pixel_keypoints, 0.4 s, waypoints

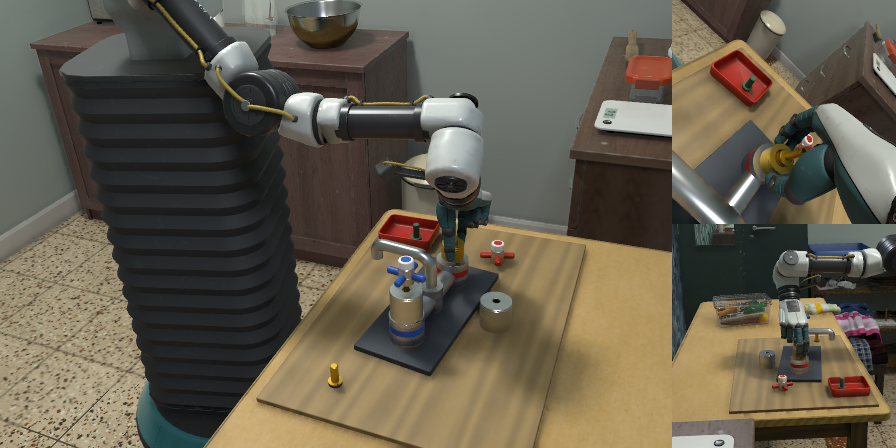R 192 34 1104, 7 87 49, 30 -49 82, 35, tips 16 22 124, 24 71 126, 7 71 126, -10 43 56, -22 42 51. Base. Camera 682, -7 -86 -50

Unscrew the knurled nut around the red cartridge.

R617429500599537509631521491t499496500i499504500m500505500r500497508l501496506 B500500500
